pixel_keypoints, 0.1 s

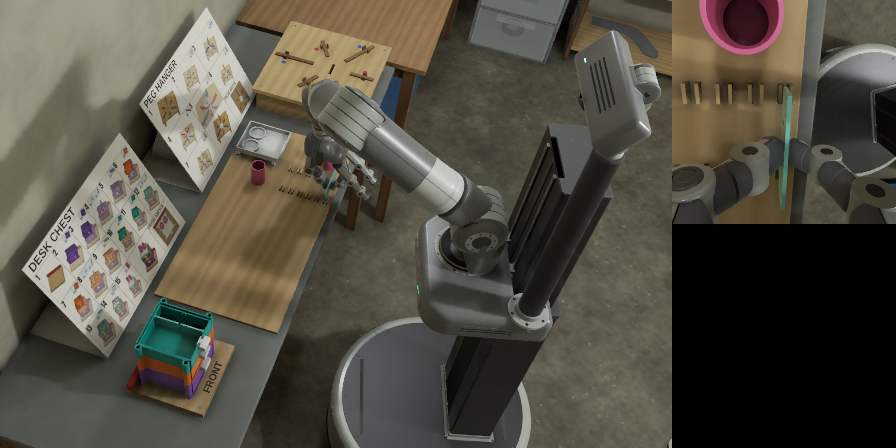R -17 -110 2110, 5 67 74, 95 18 -23, 0, tips 0 -10 175, 30 113 167, 0 9 178, -30 111 168. Base. Camera 1608, 9 -63 -77

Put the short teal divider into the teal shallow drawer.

R488380485t500531481i500492505m500451463r500498502 B500500500
